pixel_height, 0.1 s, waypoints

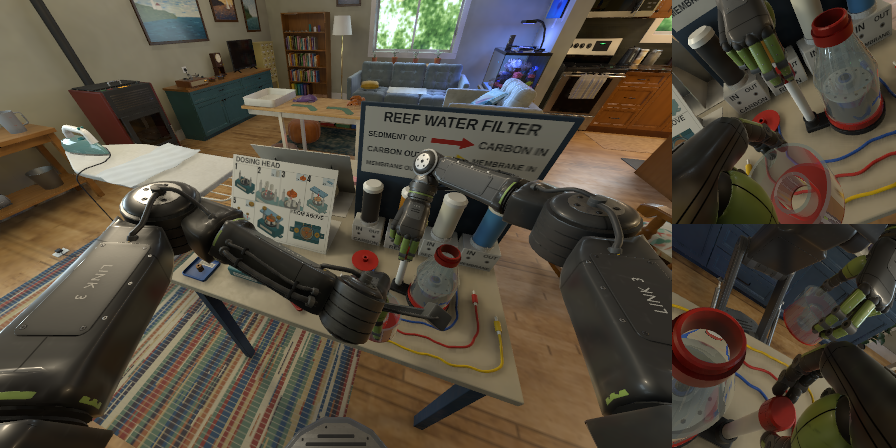R 190 453 401, 0 100 1, -47 1 -88, 33, tips 15 23 124, 23 71 126, 6 71 126, -10 40 66, -21 39 60. L 88 451 230, 16 99 -3, -24 1 -97, 84, tips 15 1 124, 24 -98 126, 6 -98 125, -10 -43 56, -22 -42 51. Base. Head 0 42. Camera 629, -1 67 75, 100 1 0

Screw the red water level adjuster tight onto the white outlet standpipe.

R408249177500500500497t500502500i500499500m500499500r500500500l500500500 L379310179500500500486t501485501i500508502m500506500r500501501l501500500 B500500500
